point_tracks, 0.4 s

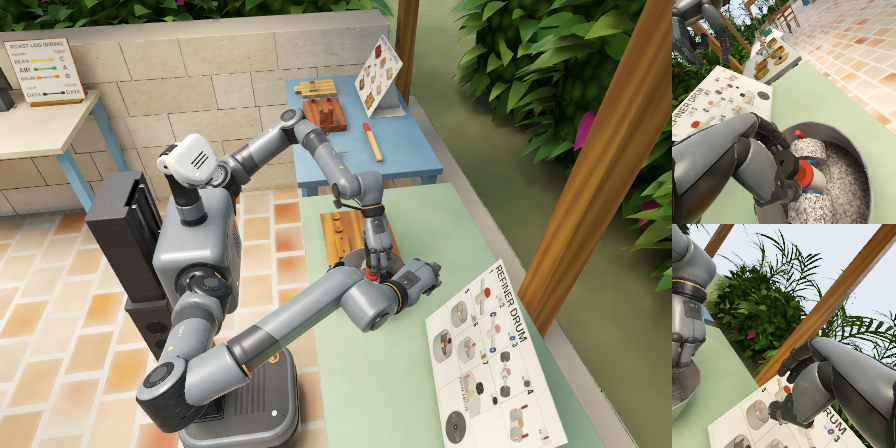R 185 138 913, 38 41 83, 63 -77 9, 36, tips 17 20 123, 26 73 125, 6 73 125, -13 41 66. L 104 106 1171, 1 73 68, -30 -65 70, 47, tips 17 -15 123, 26 -79 125, 6 -78 125, -13 -41 66. Base. Camera 1011, -2 -74 -67
0: (406.0, 268.5, 0.813)
1: (411.3, 295.8, 0.910)
2: (427.0, 275.8, 0.915)
3: (0.017, 0.020, 0.123)
4: (0.026, 0.073, 0.125)
5: (0.006, 0.073, 0.125)
6: (-0.013, 0.041, 0.066)
10: (373.9, 229.7, 1.089)
11: (367.5, 252.1, 1.195)
12: (376.0, 269.0, 1.147)
13: (0.017, -0.015, 0.123)
14: (0.026, -0.079, 0.125)
15: (0.006, -0.078, 0.125)
16: (-0.013, -0.041, 0.066)
base: (0.000, 0.000, 0.000)

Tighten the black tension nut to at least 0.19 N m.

0: (406.0, 268.8, 0.813)
1: (411.3, 296.0, 0.910)
2: (427.0, 276.1, 0.915)
10: (373.9, 229.8, 1.088)
11: (361.5, 255.6, 1.184)
12: (381.9, 265.8, 1.155)
14: (0.027, -0.079, 0.125)
16: (-0.013, -0.040, 0.066)
